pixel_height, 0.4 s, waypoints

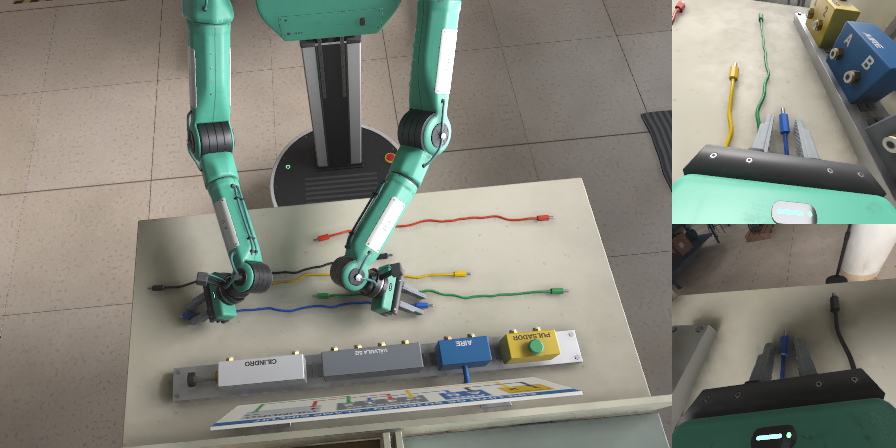R -407 1310 376, -79 57 -23, -28 1 96, 30. L 146 1310 395, 80 57 -18, -21 -1 -98, 30. Base. Camera 1326, -4 91 42, 100 4 0

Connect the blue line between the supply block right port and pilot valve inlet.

R192313013500500500470 L418303013500500500470 B500500500
